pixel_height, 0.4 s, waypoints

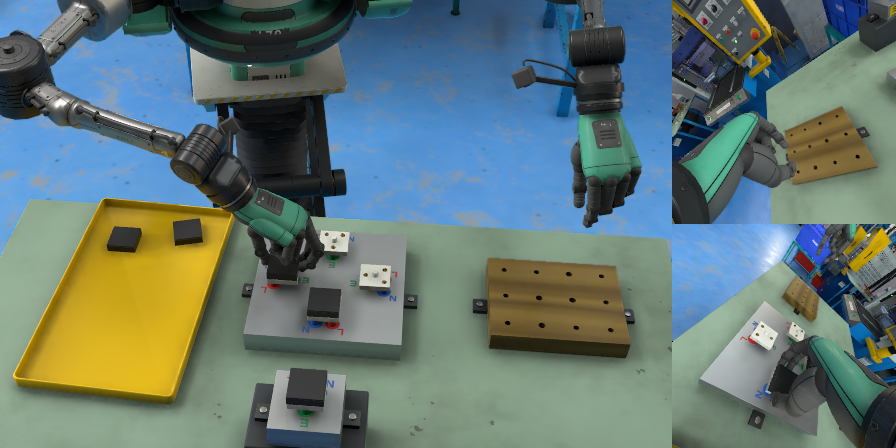R -73 930 934, 1 100 -1, 99 -1 -12, 38, tips 14 19 124, 23 72 125, 6 72 124, -10 43 56, -22 41 51. L 345 831 932, 1 100 1, -13 -1 99, 13, tips 15 -27 124, 15 -67 126, 7 -44 74, -10 -40 66, -21 -39 60. Base. Camera 997, 0 68 74, 100 0 0

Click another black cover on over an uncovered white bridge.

R283257069501498502504t500498500i500502500m500502500r500499500l501499501 L584210164499500500501t500500500i500500500m500500499r500500500l499500500 B500500500
